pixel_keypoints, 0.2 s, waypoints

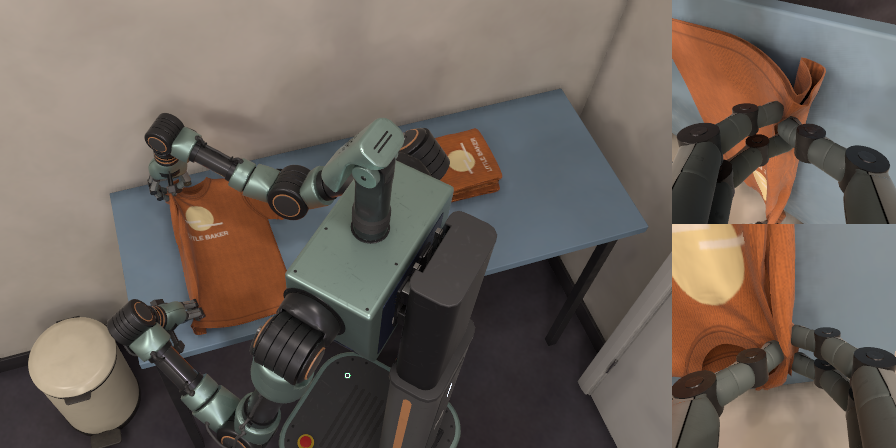R -414 -79 1899, -13 53 84, -95 18 -26, 2, tips 0 -8 143, 12 11 145, -12 11 146. L -325 205 1720, 33 5 94, -83 48 27, 0, tips 0 4 143, 12 -8 145, -12 1 143. Base. Camera 1616, 1 -55 -84

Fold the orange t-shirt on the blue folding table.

R333409500338451499332453500t500517491i500485494m500484493 L329639500354636500361631500t500484491i500517492m500508496 B501501500
